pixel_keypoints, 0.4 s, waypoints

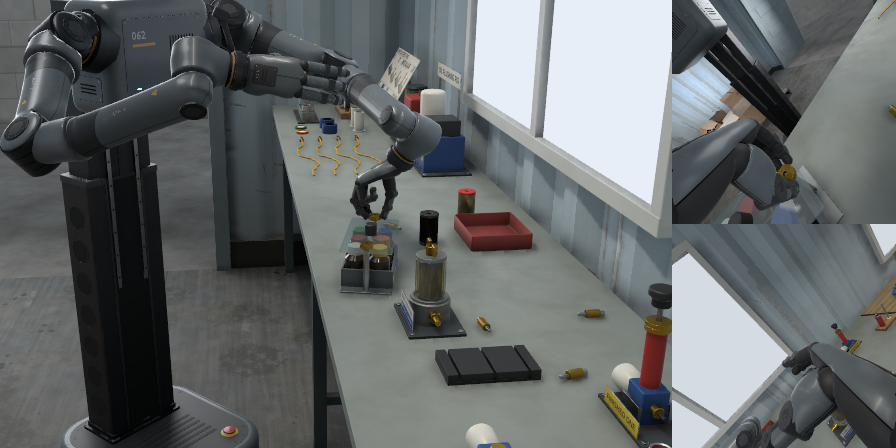R -39 -263 1427, 55 -6 83, 82 25 -52, 96, tips 17 -13 122, 29 106 123, 6 107 125, -18 107 121. L 88 -27 1834, 0 94 33, 94 11 -33, 21, tips 18 -27 124, 25 -63 125, 6 -65 125, -14 -43 56. Base. Camera 692, 0 -94 -33

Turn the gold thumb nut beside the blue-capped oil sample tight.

R436267500 L537403498547478504526480493t499505500i501493500m500495500r500501502 B500500500
